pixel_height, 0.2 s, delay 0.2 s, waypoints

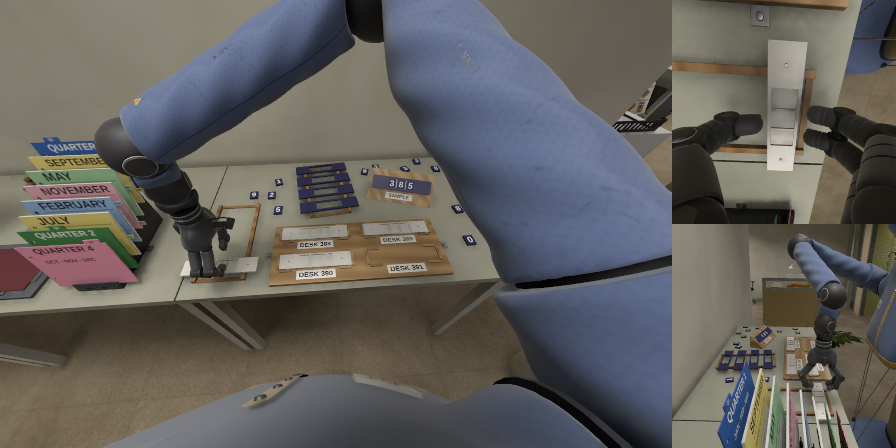R -324 547 334, 0 100 -1, 7 -1 -100, 47, tips 0 -35 159, 15 34 160, -15 34 161. Base. Head 1 50. Camera 606, 0 76 64, 100 0 0

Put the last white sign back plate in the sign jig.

R215260049500499501499t500501500i500500500m500500500 B500500500
